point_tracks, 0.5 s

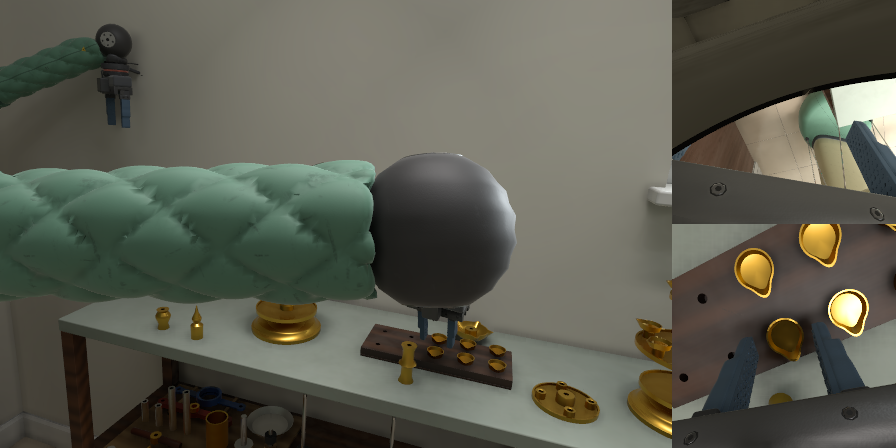R 204 227 930, 9 88 47, 85 17 -49, 46. L -600 -281 1273, -6 97 24, 66 22 -72, 110. Base. Camera 500, 6 -97 -24
0: (437.1, 287.1, 0.874)
1: (420.8, 330.9, 0.946)
2: (452.1, 340.5, 0.914)
10: (115.1, 75.5, 1.244)
11: (125.4, 122.4, 1.226)
12: (110.2, 119.6, 1.320)
base: (0.000, 0.000, 0.000)

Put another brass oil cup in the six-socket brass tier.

0: (436.3, 290.8, 0.875)
1: (420.1, 334.3, 0.947)
2: (451.4, 344.0, 0.915)
10: (114.8, 75.4, 1.244)
11: (125.1, 122.3, 1.226)
12: (110.0, 119.6, 1.319)
